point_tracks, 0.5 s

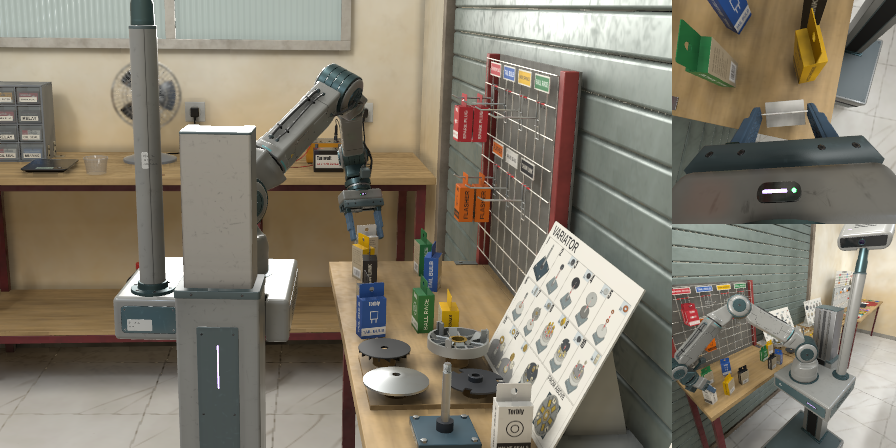R 81 29 2309, 16 95 -26, -94 7 -33, 65. Base. Camera 674, 1 -97 -24
0: (358.3, 191.2, 2.340)
1: (380.8, 233.0, 2.323)
2: (350.7, 235.3, 2.295)
base: (0.000, 0.000, 0.000)

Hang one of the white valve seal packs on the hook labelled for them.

0: (358.2, 195.8, 2.343)
1: (379.1, 237.8, 2.325)
2: (352.2, 240.0, 2.300)
